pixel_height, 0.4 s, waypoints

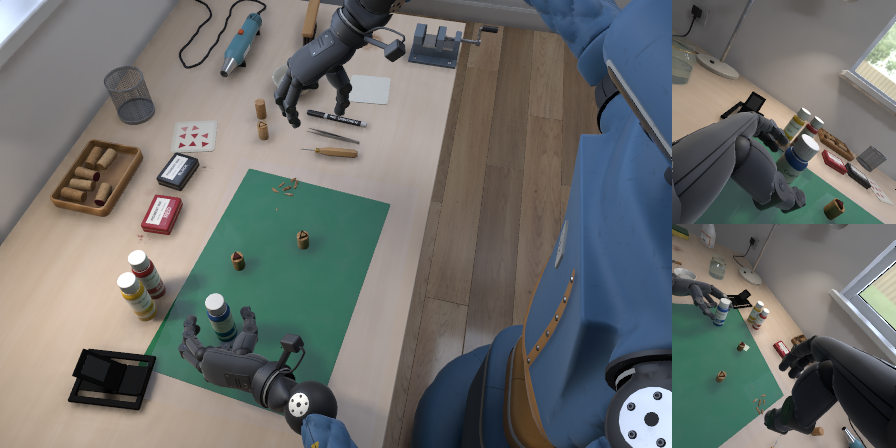R -37 622 673, 0 100 0, -98 0 -22, 58, tips 16 9 123, 27 84 125, 6 83 125, -13 41 66. L -192 797 385, -25 33 91, 96 -1 27, 66, tips 17 -5 124, 27 -88 125, 6 -88 124, -13 -40 67. Camera 863, -1 81 58, 100 1 0

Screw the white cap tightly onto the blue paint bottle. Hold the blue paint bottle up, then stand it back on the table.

R316111241500500500501t500500499i501500500m500500500r500500500 L219337098t500500500i500500500m500500500r500500499
